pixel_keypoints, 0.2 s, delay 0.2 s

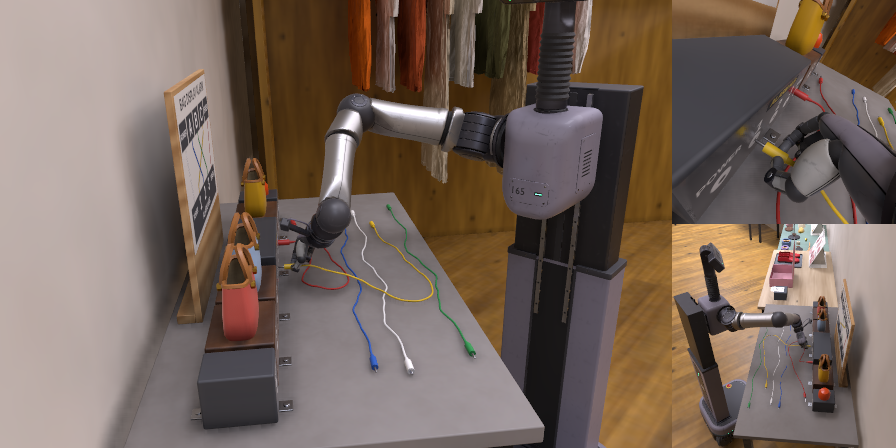R -97 101 1264, -40 88 27, -11 -34 94, 2, tips 15 28 90, 15 47 92, 6 38 53, -8 36 46. Base. Camera 562, -4 -94 -35

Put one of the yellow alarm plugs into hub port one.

R470496499449568501449564496t500507497i501493497m500500500r500500500 B500500500
